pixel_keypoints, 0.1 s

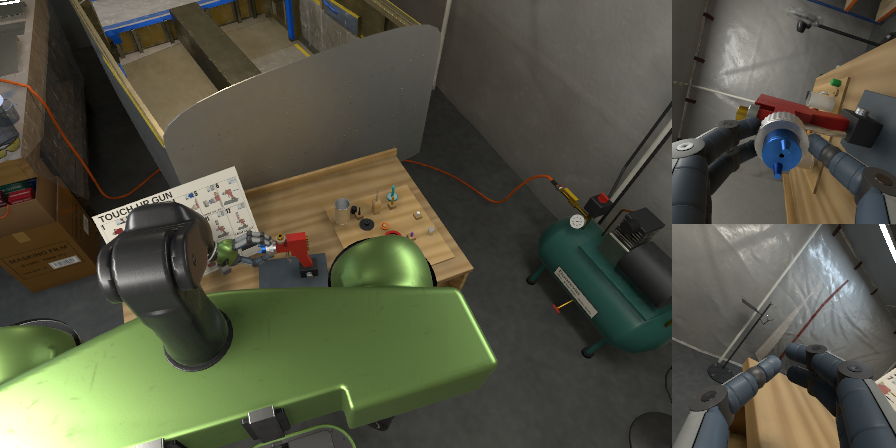R -405 391 1108, -99 -2 -14, 3 -99 -10, 4, tips 0 -11 146, 12 10 147, -12 9 146. L -200 71 1235, 99 -11 8, 3 74 67, 39, tips 0 28 145, 12 -29 146, -12 -29 146. Base. Camera 2066, -1 -61 -79

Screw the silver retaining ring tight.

R392720500345726500345717500t500500500i500499499m500500500 L389542500431539500429531500t500490498i500510498m500508499 B500500500
